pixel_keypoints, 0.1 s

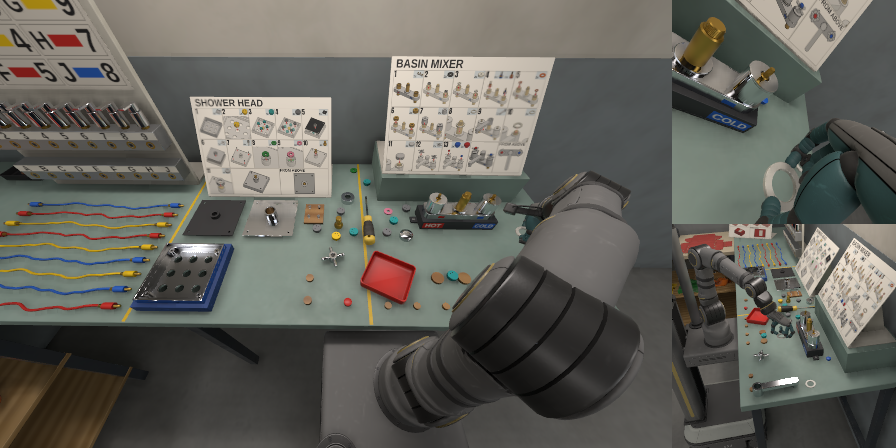R 447 24 537, 7 71 70, 58 -61 55, 20, tips 14 16 91, 14 60 91, 5 37 54. Base. Head 0 50. Camera 1332, 0 -64 -77

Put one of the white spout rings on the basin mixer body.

R697424527668490534667481521t500504499i501497499m500500500 B500500500
